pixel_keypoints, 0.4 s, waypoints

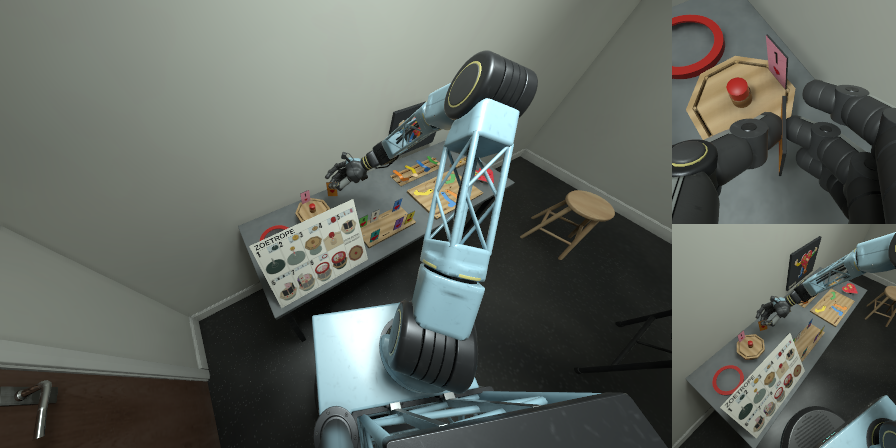R -14 -189 1040, -76 34 55, 9 -79 61, 0, tips 0 -12 175, 30 23 178, 0 9 177, -30 22 178. Camera 918, 0 -59 -81

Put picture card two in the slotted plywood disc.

R500424524481441531482437530t500510495i500500500m500484492r500501500
